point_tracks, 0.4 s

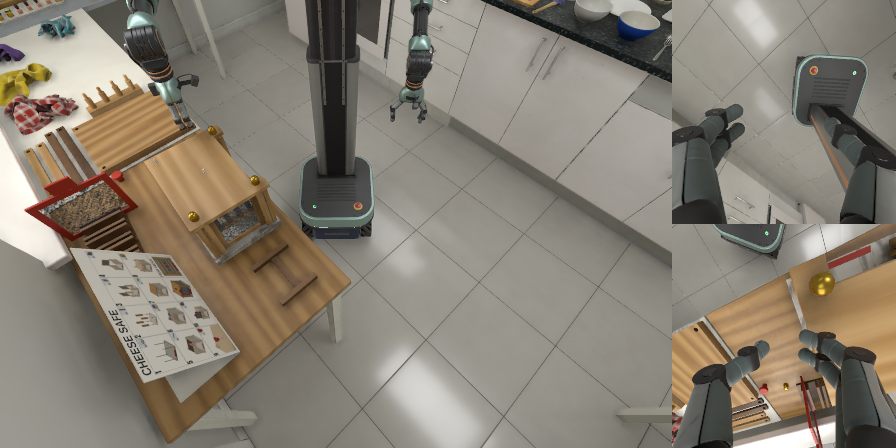R -451 -313 982, 2 51 86, 36 80 -48, 32, tips 0 -25 145, 12 24 146, -12 24 146. L 279 -419 1294, 2 51 86, -100 1 1, 90, tips 0 54 145, 12 -53 147, -12 -53 147. Base. Camera 1734, -2 -51 -86
0: (166.6, 84.0, 0.879)
1: (183.8, 113.4, 0.995)
2: (186.2, 124.6, 0.970)
3: (0.000, -0.025, 0.145)
4: (0.012, 0.024, 0.146)
5: (-0.012, 0.024, 0.146)
10: (411.2, 91.3, 1.191)
11: (391.7, 117.4, 1.295)
12: (419.5, 117.0, 1.294)
13: (0.000, 0.054, 0.145)
14: (0.012, -0.053, 0.147)
15: (-0.012, -0.053, 0.147)
base: (0.000, 0.000, 0.000)

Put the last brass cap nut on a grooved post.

0: (142.7, 91.0, 0.917)
1: (159.2, 119.8, 1.031)
2: (166.8, 128.3, 1.010)
4: (0.012, 0.025, 0.146)
10: (411.3, 91.3, 1.191)
11: (391.7, 117.4, 1.295)
12: (419.6, 117.0, 1.293)
13: (0.000, 0.054, 0.146)
14: (0.012, -0.052, 0.147)
